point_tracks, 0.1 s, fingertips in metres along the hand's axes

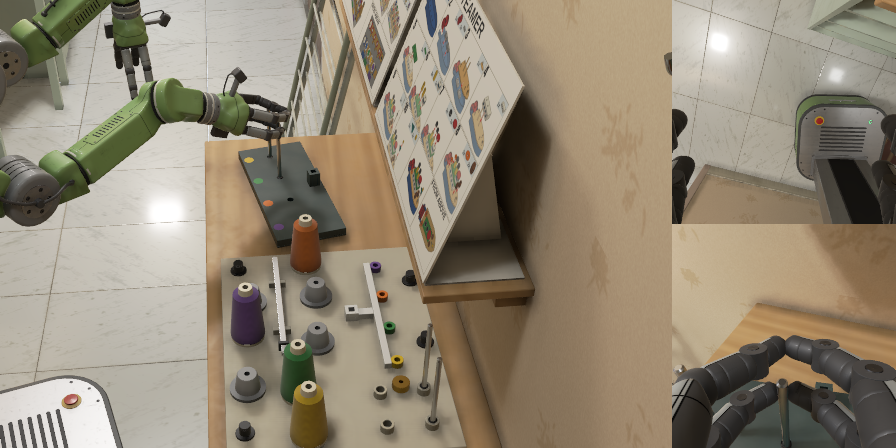R -111 -206 1869, 80 6 59, 47 54 -70, 0, tips 18 -5 146, 18 8 146, -18 9 146, -18 -11 146. L -438 -319 2060, -2 79 61, 38 57 -73, 126, tips 18 74 147, 18 -74 147, -18 -74 147, -18 74 147. Base. Camera 1144, 1 -79 -61
0: (225.5, 110.7, 1.798)
1: (276.4, 116.5, 1.876)
2: (280.7, 121.2, 1.862)
3 thumb: (0.018, -0.005, 0.146)
4 index: (0.018, 0.008, 0.146)
5 middle: (-0.018, 0.009, 0.146)
6 ring: (-0.018, -0.011, 0.146)
10: (127.4, 25.7, 1.986)
11: (141.7, 92.1, 2.007)
12: (126.6, 61.3, 2.113)
13 thumb: (0.018, 0.074, 0.147)
14 index: (0.018, -0.074, 0.147)
15 middle: (-0.018, -0.074, 0.147)
16 ring: (-0.018, 0.074, 0.147)
base: (0.000, 0.000, 0.000)

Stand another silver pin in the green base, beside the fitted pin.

0: (225.6, 111.0, 1.799)
1: (275.5, 115.8, 1.880)
2: (281.7, 122.6, 1.860)
3 thumb: (0.018, -0.015, 0.146)
4 index: (0.018, 0.015, 0.146)
5 middle: (-0.018, 0.015, 0.146)
6 ring: (-0.018, -0.015, 0.146)
10: (127.4, 25.7, 1.986)
11: (141.7, 92.1, 2.007)
12: (126.5, 61.3, 2.113)
